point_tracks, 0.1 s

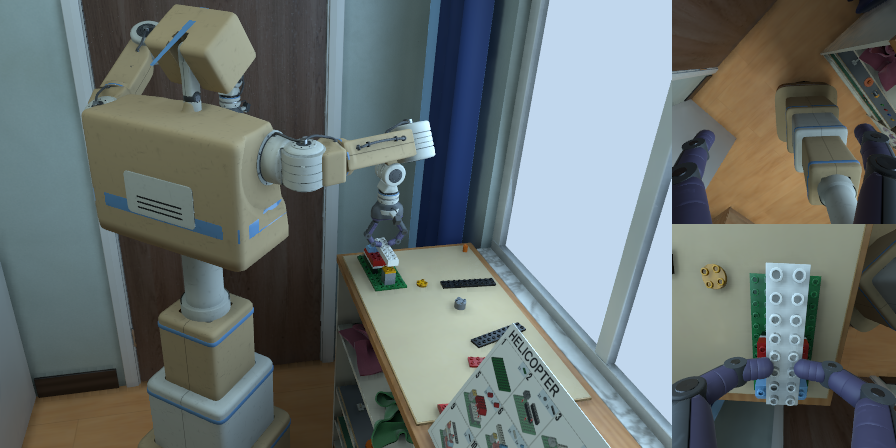R 140 65 1780, -3 88 47, -97 9 -23, 17, tips 0 -17 131, 0 16 131. L -308 -210 1835, -3 89 46, 89 24 -40, 126, tips 0 75 146, 0 -74 147. Base. Camera 1857, 3 -88 -46
0: (386.2, 208.3, 1.724)
1: (389.6, 244.8, 1.785)
2: (377.5, 246.1, 1.776)
3: (0.000, -0.017, 0.131)
4: (0.000, 0.016, 0.131)
10: (229.5, 113.6, 1.779)
11: (252.0, 157.3, 1.806)
12: (211.8, 147.9, 1.864)
13: (0.000, 0.075, 0.146)
14: (0.000, -0.074, 0.147)
base: (0.000, 0.000, 0.000)

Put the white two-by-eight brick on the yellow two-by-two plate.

0: (386.4, 209.5, 1.725)
1: (387.4, 246.2, 1.784)
2: (380.1, 247.0, 1.779)
3: (0.000, -0.007, 0.125)
4: (0.000, 0.000, 0.123)
10: (229.6, 113.6, 1.779)
11: (252.1, 157.3, 1.806)
12: (211.9, 148.0, 1.864)
